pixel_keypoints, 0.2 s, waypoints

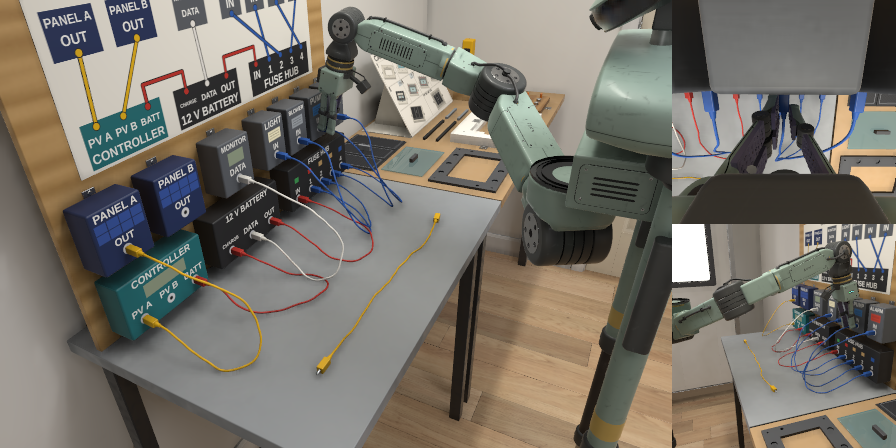R -17 -251 1289, -17 78 61, 49 -47 73, 12. Base. Camera 648, -6 -86 -51

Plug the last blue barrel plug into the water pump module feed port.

R500282500488354496496346503
